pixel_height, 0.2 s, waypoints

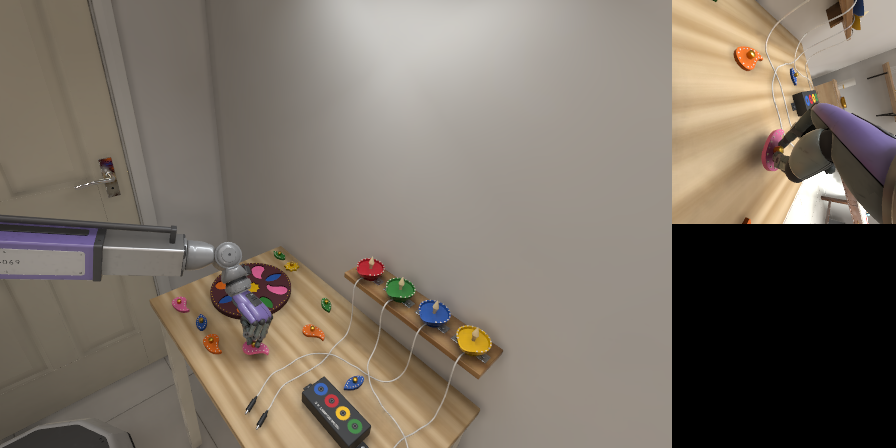R -155 777 655, -15 92 -36, 93 0 -37, 0, tips 15 39 121, 16 61 122, 7 32 75, -8 28 68, -16 30 59. Base. Camera 825, 4 53 85, 100 -8 0

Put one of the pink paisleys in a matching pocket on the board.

R254331061500464500501t501513495i502486496m500500496r500500497l500501499 B500500500
